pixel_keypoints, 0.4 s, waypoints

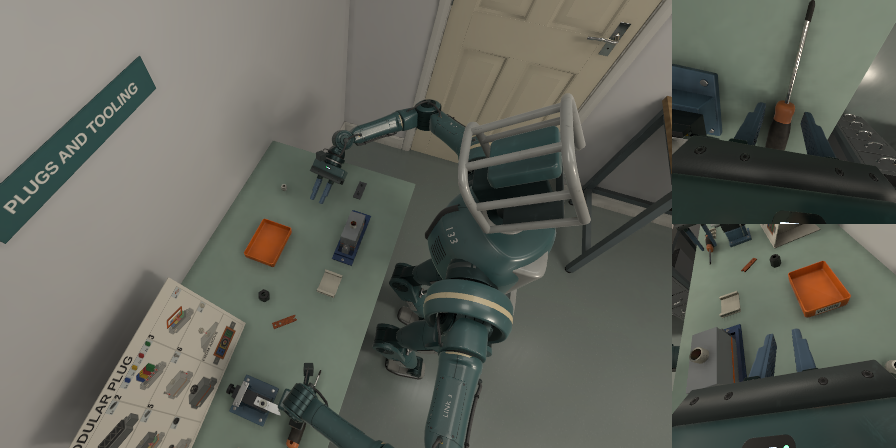R -61 -86 1187, -40 91 14, -88 -42 22, 23. L -85 501 943, -4 55 83, 93 32 -17, 50. Base. Camera 1096, 2 -51 -86

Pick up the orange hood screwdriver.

R495411500 L466771514480787512456771512 B500500500
